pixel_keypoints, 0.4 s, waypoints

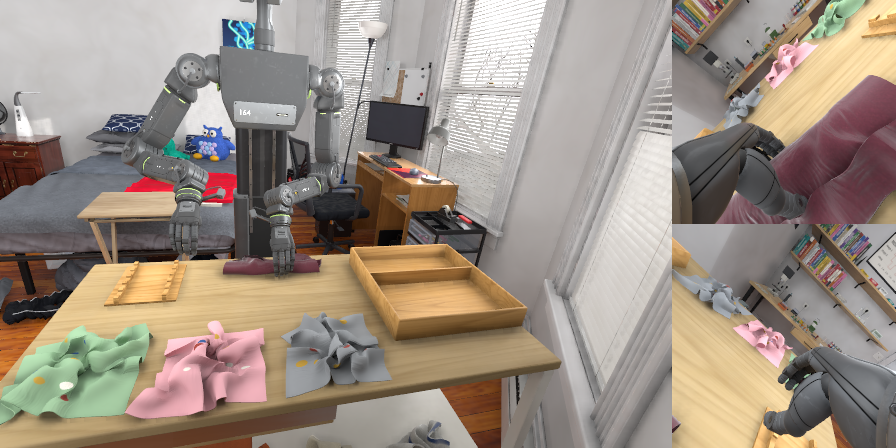R -353 60 829, -2 99 14, 27 14 -95, 36, tips 12 15 104, 18 64 105, 3 64 105, -11 64 102, -24 65 92. L -170 124 969, -7 93 36, -25 -37 90, 54, tips 13 -6 105, 17 -73 106, 3 -72 106, -10 -72 102, -23 -72 92. Base. Camera 499, 8 -93 -37

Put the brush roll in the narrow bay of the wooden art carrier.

R355463500359531504356540495t500500500m500500500l500500500 L441505500440556490441569512t500492500i500514500m500512500r500512500l500511500 B500500500
